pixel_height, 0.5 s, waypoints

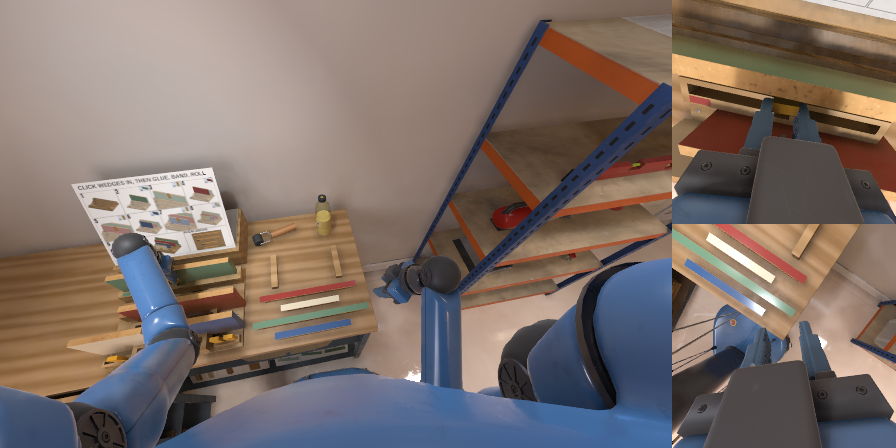R 131 664 265, -34 91 25, 60 0 80, 36. L -561 786 339, -12 99 3, 98 11 18, 27. Base. Camera 918, 0 81 58, 100 0 0

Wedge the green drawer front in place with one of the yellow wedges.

R382285254 L170279122500500500473 B500500500
